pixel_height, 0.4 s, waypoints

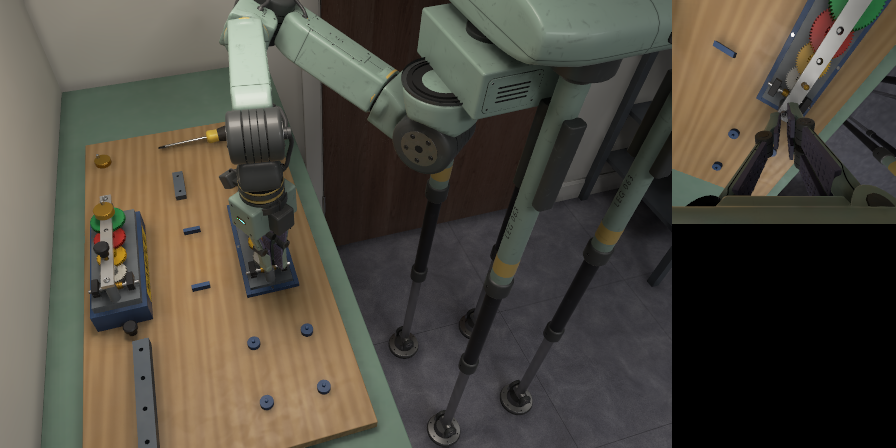R -101 697 554, -1 100 0, 68 1 74, 8. Base. Camera 791, 0 74 67, 100 -1 0

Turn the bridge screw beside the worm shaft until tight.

R268258094500542499492 B500500500
